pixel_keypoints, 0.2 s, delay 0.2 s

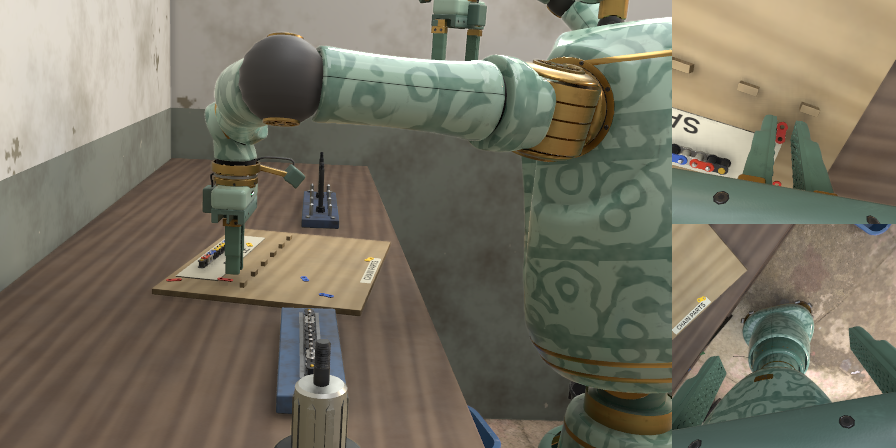R 210 -271 1317, -4 97 23, 59 -16 79, 110. L -150 58 1095, -5 97 23, -6 23 -97, 15. Camera 1205, 5 -97 -23

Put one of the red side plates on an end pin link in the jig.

R622165500 L395431499391555499395546499
